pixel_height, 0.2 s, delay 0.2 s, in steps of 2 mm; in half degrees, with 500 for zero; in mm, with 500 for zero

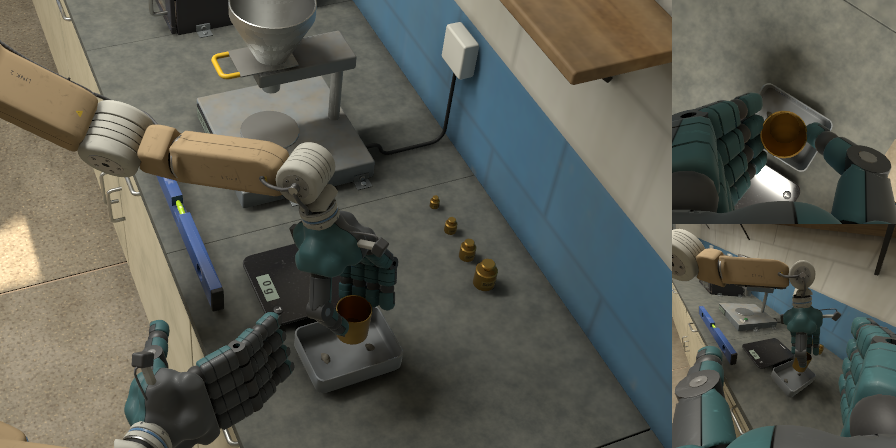R -96 1194 885, 37 10 93, 90 -29 -32, 156, tips 0 -96 181, 43 93 184, 14 93 184, -14 93 184, -43 93 184. L 110 1353 1086, 33 92 -22, -56 1 -83, 50, tips 0 40 180, 43 -36 183, 14 -36 183, -14 -36 183, -43 -36 183. Camera 2337, 4 73 68, 100 -6 0

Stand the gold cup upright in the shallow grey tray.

R214342571500500500500 L354320485500501499485t500489497i500506499m500506499r500506499l500506499
